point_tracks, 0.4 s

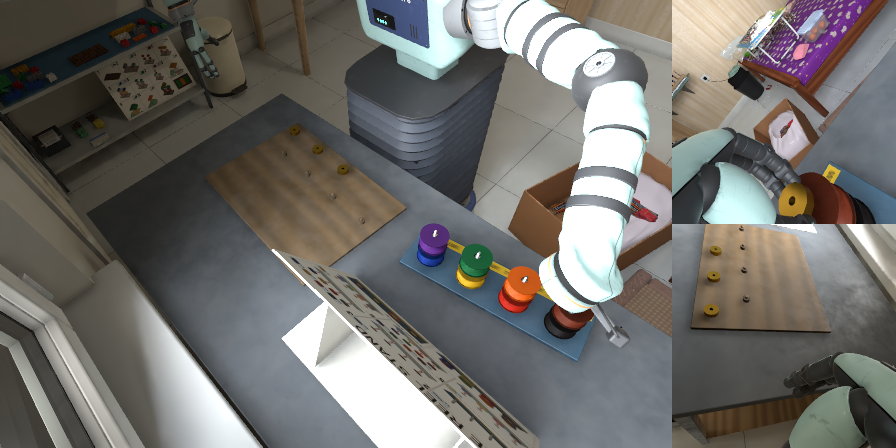R -320 -439 1110, 36 26 90, 5 96 -29, 81, tips 13 -10 103, 18 89 104, 3 90 105. L 400 127 687, 7 60 80, -79 52 -32, 22, tips 13 -22 104, 20 -57 105, 6 -56 105. Base. Camera 1500, -7 -60 -80
0: (183.0, 26.7, 1.003)
1: (214.9, 41.5, 1.125)
2: (213.5, 73.4, 1.096)
3: (0.013, -0.010, 0.103)
4: (0.018, 0.089, 0.104)
5: (0.003, 0.090, 0.105)
10: (612.6, 262.4, 0.592)
11: (571.0, 308.2, 0.681)
12: (586.4, 293.4, 0.694)
13: (0.013, -0.022, 0.104)
14: (0.020, -0.057, 0.105)
15: (0.006, -0.056, 0.105)
base: (0.000, 0.000, 0.000)

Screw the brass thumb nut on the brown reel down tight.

0: (183.1, 26.5, 1.003)
1: (215.0, 41.4, 1.125)
2: (213.6, 73.3, 1.096)
10: (613.4, 261.5, 0.592)
11: (571.1, 299.0, 0.690)
12: (588.3, 301.1, 0.685)
13: (0.013, -0.033, 0.101)
14: (0.019, -0.052, 0.104)
15: (0.006, -0.052, 0.103)
